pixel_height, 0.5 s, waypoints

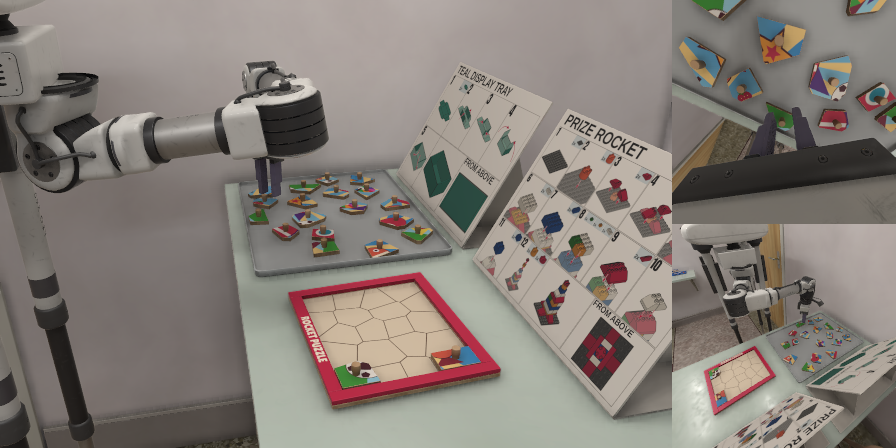R -147 460 1223, 0 100 0, 82 0 -57, 24. Base. Camera 526, -1 41 91, 100 2 0

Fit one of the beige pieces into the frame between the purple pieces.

R263182054501500500500 B500500500
